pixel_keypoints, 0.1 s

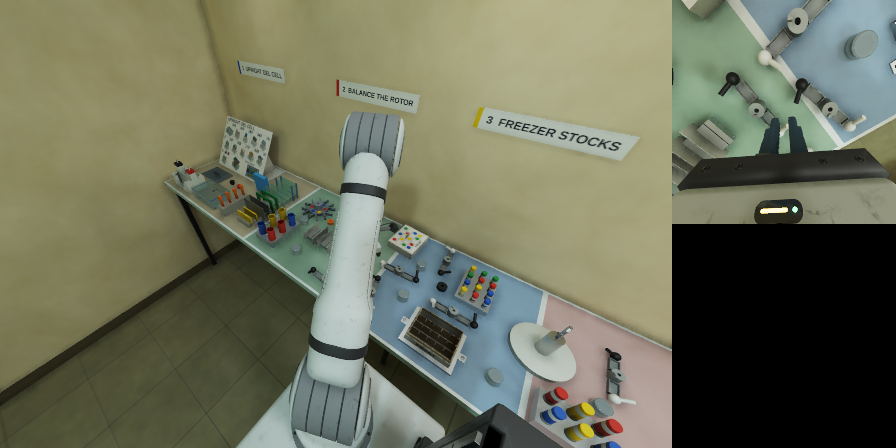R 108 132 914, 0 75 67, 31 63 -71, 12. Base. Camera 1580, 0 -74 -67

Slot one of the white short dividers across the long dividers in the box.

R520502543517533538521541541 B500500500
